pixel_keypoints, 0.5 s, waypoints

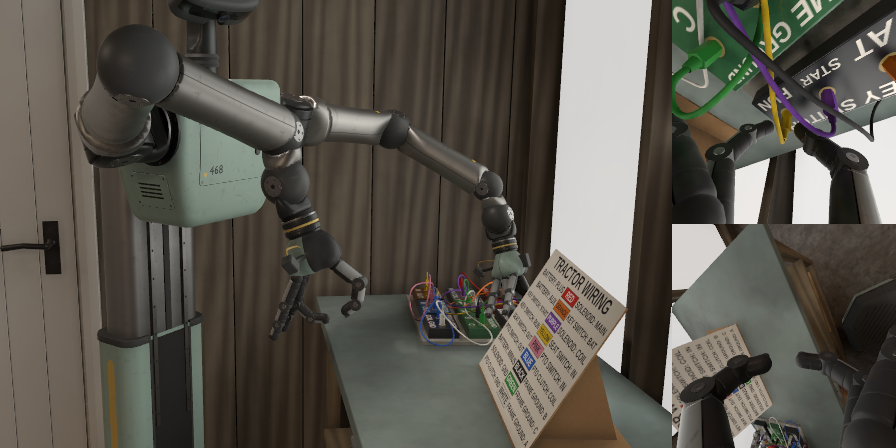R 2 152 1177, 35 93 6, -89 31 32, 23, tips 0 -21 129, 23 102 130, 0 19 131, -23 103 129. L 441 209 1757, 21 97 -14, 69 -5 72, 21, tips 0 20 145, 23 -103 129, 0 -19 146, -23 -102 129. Base. Camera 606, 1 -98 -19

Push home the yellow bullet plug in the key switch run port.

R474536500t500500500i500500500m500500500r500500500 L670556500686628497679630503t500494500i500501500m500507500r500501500 B500500500
